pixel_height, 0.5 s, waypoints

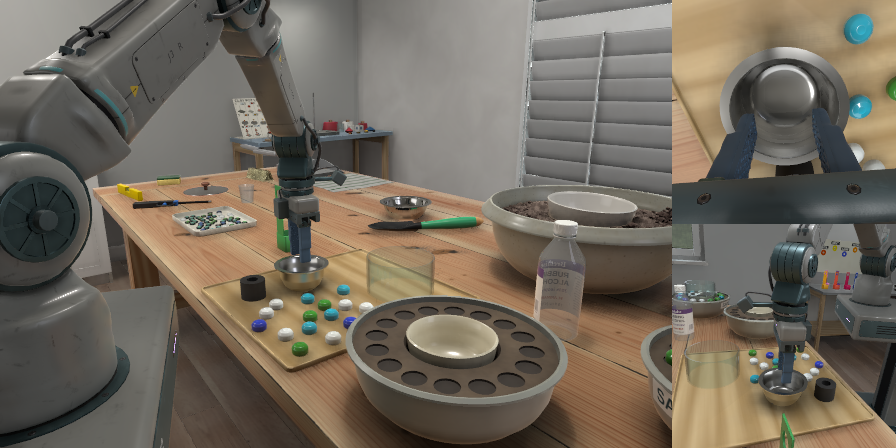R -79 321 946, 0 100 0, 42 0 -91, 44. Camera 398, -1 27 96, 100 2 0

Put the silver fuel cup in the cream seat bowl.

R301263052500500500510
